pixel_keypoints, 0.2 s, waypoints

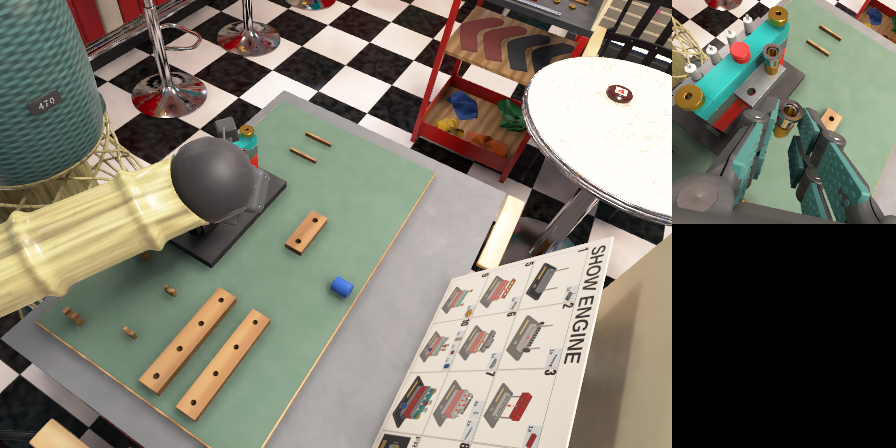R -137 -51 692, -4 -3 100, 98 20 5, 22. Base. Camera 724, 10 -59 -80

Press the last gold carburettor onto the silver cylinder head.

R406435512395424499408423503 B500500500
